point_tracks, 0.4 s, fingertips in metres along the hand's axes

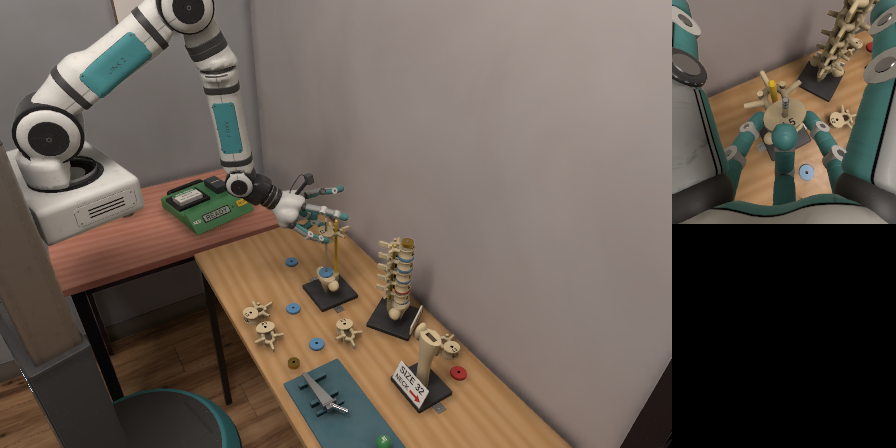R -32 11 1284, 79 47 39, -45 88 -15, 95, tips 0 -113 134, 103 -33 136, 17 27 155, 13 -17 94, -30 -6 154. Base. Camera 963, 1 -83 -56
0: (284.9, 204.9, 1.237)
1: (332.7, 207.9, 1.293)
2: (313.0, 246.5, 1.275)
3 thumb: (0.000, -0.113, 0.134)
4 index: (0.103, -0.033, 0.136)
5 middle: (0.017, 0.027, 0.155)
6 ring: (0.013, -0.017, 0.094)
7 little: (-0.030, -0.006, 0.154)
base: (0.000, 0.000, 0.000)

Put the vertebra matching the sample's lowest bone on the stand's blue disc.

0: (285.8, 226.8, 1.275)
1: (331.0, 231.3, 1.329)
2: (314.4, 264.1, 1.314)
3 thumb: (0.000, -0.113, 0.133)
4 index: (0.103, -0.033, 0.137)
5 middle: (0.007, 0.018, 0.151)
7 little: (-0.019, 0.000, 0.151)
